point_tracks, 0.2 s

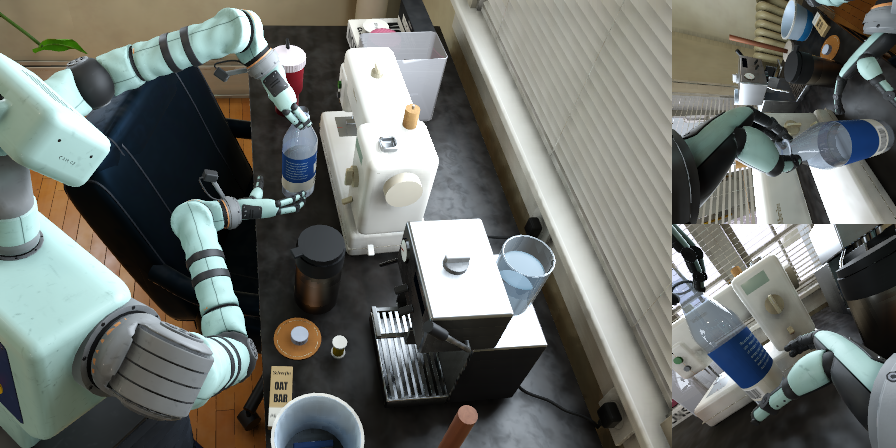R -115 -76 1312, 39 -54 75, 91 36 -21, 81, tips 12 -10 103, 17 89 104, 4 90 105. L -72 -206 1230, 39 37 84, -48 -70 53, 19, tips 13 -24 104, 17 -55 105, 4 -55 105. Camera 1082, 8 -64 -77
0: (251.8, 217.1, 1.223)
1: (258.6, 178.0, 1.323)
2: (301.5, 194.9, 1.302)
3: (0.012, -0.010, 0.103)
4: (0.017, 0.089, 0.104)
5: (0.004, 0.090, 0.105)
10: (268.6, 83.5, 1.129)
11: (293.9, 111.4, 1.240)
12: (302.7, 123.6, 1.220)
13: (0.013, -0.024, 0.104)
14: (0.017, -0.055, 0.105)
15: (0.004, -0.055, 0.105)

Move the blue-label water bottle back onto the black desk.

0: (251.8, 217.1, 1.223)
1: (258.6, 178.1, 1.323)
2: (301.5, 195.0, 1.302)
3: (0.013, -0.010, 0.103)
4: (0.017, 0.089, 0.103)
10: (269.8, 65.8, 1.091)
11: (296.3, 97.6, 1.200)
12: (302.6, 105.1, 1.188)
13: (0.015, -0.046, 0.096)
14: (0.017, -0.040, 0.100)
15: (0.004, -0.048, 0.102)
